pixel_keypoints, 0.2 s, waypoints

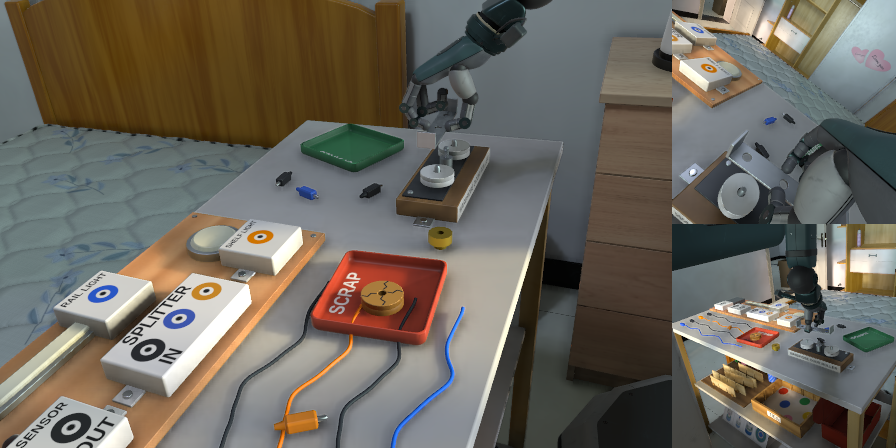R 147 -134 908, 2 93 38, -93 -12 35, 11, tips 18 28 107, 18 64 109, 6 44 63. Camera 447, -8 -86 -50

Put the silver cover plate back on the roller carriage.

R612252523615376525601374521t500511494i502487494m500500500
